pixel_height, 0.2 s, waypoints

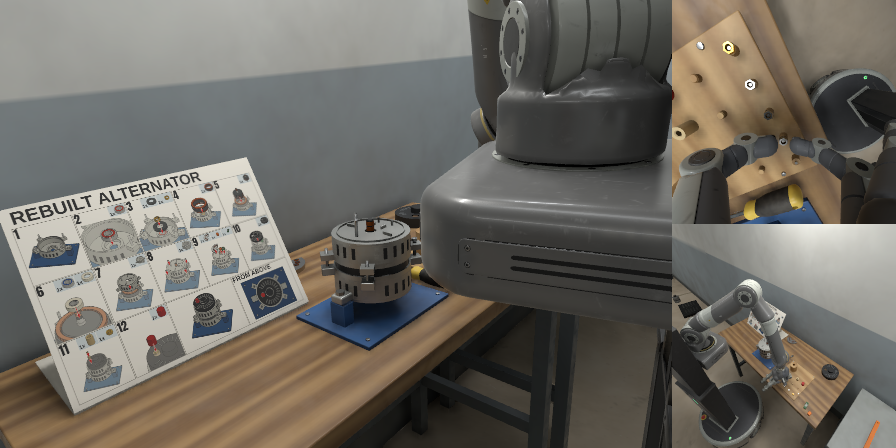R 289 417 940, 0 100 0, 29 0 -96, 13, tips 0 -19 158, 30 125 157, 0 17 160, -30 124 157. Base. Camera 433, -2 31 95, 100 7 0

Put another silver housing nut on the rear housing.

R494264015500500500496t500504500i500500500m500496500r500500500
